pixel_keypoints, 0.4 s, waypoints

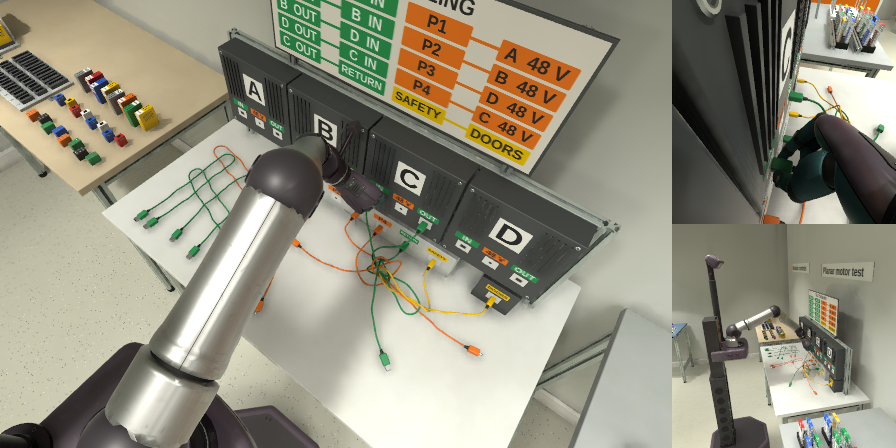R 97 -68 1005, 29 15 94, 72 62 -32, 2, tips 12 35 124, 15 60 125, 6 45 63, -10 43 56, -22 42 51. Base. Camera 1760, 3 -56 -83

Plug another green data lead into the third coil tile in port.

R527438505536453503540458506t510528488i506469485m500500500r500500500l501499501
